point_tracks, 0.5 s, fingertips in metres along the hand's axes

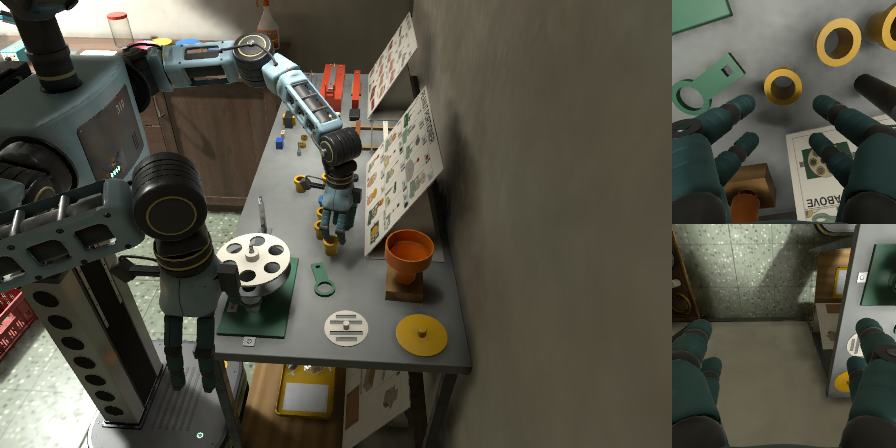R -164 142 585, 0 77 64, 6 -64 77, 112, tips 19 -66 131, 19 66 131, -19 66 131, -19 -66 131. L 7 12 1066, -1 77 64, 32 -61 73, 45, tips 19 31 131, 19 -31 131, -19 -31 131, -19 31 131. Base. Camera 1631, 0 -77 -64
0: (188.9, 267.5, 0.508)
1: (192.2, 379.4, 0.535)
2: (221.0, 294.4, 0.636)
3 thumb: (0.019, -0.066, 0.131)
4 index: (0.019, 0.066, 0.131)
5 middle: (-0.019, 0.066, 0.131)
6 ring: (-0.019, -0.066, 0.131)
10: (338.6, 186.2, 0.989)
11: (342.3, 219.9, 1.090)
12: (333.6, 236.9, 1.042)
13 thumb: (0.019, 0.031, 0.131)
14 index: (0.019, -0.031, 0.131)
15 middle: (-0.019, -0.031, 0.131)
16 ring: (-0.019, 0.031, 0.131)
base: (0.000, 0.000, 0.000)

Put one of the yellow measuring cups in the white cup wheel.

0: (189.0, 267.5, 0.508)
1: (192.3, 379.4, 0.535)
2: (221.1, 294.4, 0.636)
10: (337.4, 200.6, 1.013)
11: (341.6, 232.0, 1.114)
12: (333.0, 249.5, 1.066)
